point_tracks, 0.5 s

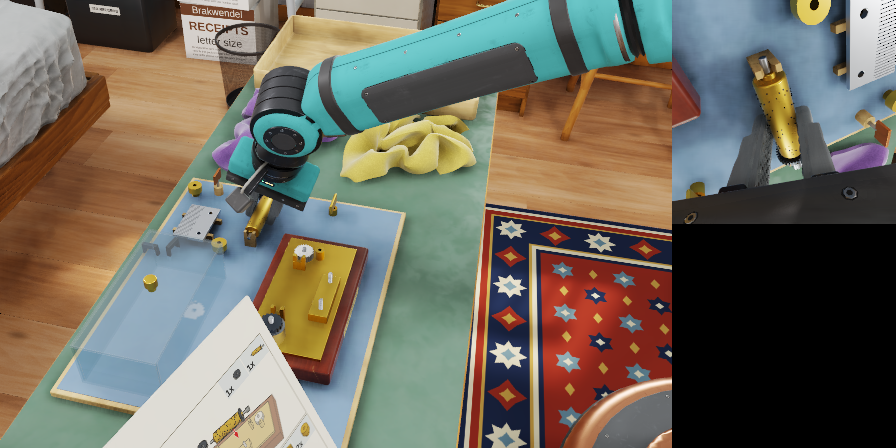R -106 -18 989, -24 50 83, -92 -39 -3, 21. Camera 662, 2 -76 -65
0: (275.2, 162.2, 0.889)
1: (274.3, 215.8, 0.989)
2: (247.9, 204.7, 0.988)

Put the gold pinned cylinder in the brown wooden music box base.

0: (274.8, 149.1, 0.874)
1: (271.4, 203.7, 0.974)
2: (250.1, 194.8, 0.973)
